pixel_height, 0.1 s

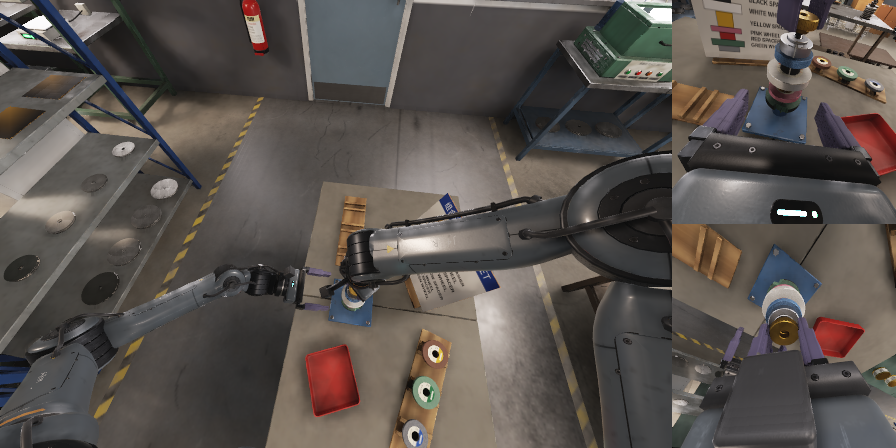R 57 645 151, 0 100 0, 60 0 -80, 39. L -34 721 162, 94 34 -5, -6 0 -100, 94. Base. Camera 859, 0 87 49, 100 0 0

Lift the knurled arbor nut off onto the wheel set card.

R355287216500472500490 L324290139 B500500500
